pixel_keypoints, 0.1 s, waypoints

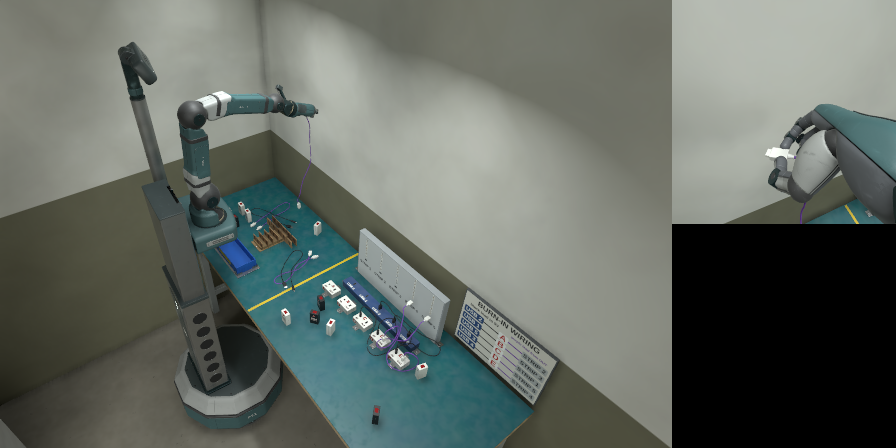R -126 -476 2067, 0 6 100, 100 1 0, 4, tips 17 33 107, 19 59 109, 6 45 63. Base. Camera 1617, 1 -76 -65

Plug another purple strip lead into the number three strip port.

R468324500469336500471336500t501513493i502484489m500501499 B500500500
